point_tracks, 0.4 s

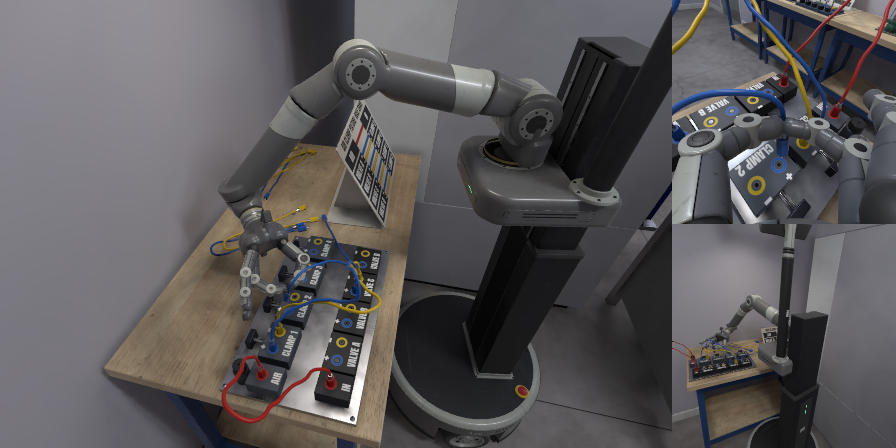R -105 141 773, 47 80 -38, -86 31 -41, 0, tips 0 -11 159, 30 94 176, 0 9 161, -30 95 177. Base. Camera 747, -2 -76 -65
0: (264.6, 242.9, 0.818)
1: (290.8, 286.5, 0.777)
2: (282.3, 290.1, 0.769)
3: (0.000, -0.011, 0.159)
4: (0.030, 0.094, 0.176)
5: (0.000, 0.009, 0.161)
6: (-0.030, 0.095, 0.177)
base: (0.000, 0.000, 0.000)

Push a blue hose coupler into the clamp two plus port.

0: (267.2, 251.6, 0.824)
1: (293.4, 295.2, 0.782)
2: (284.9, 298.9, 0.774)
3: (0.000, 0.007, 0.145)
4: (0.030, 0.095, 0.176)
5: (0.000, -0.020, 0.139)
6: (-0.030, 0.095, 0.176)
